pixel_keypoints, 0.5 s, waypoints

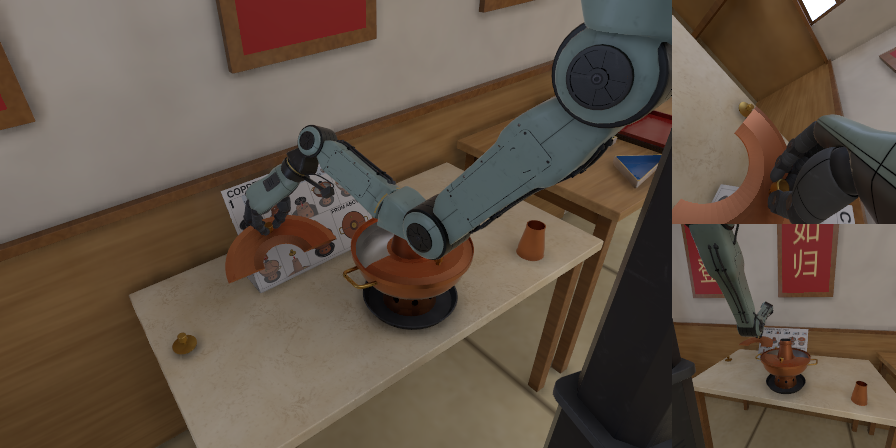R -167 2 1188, -10 57 81, -91 28 -31, 10, tips 20 40 148, 31 69 150, 7 70 150, -13 52 68. Base. Camera 911, -6 -82 -57

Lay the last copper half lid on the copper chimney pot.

R478396525481448516474451518t500525490i497488496m500488495r500500500 B500500500
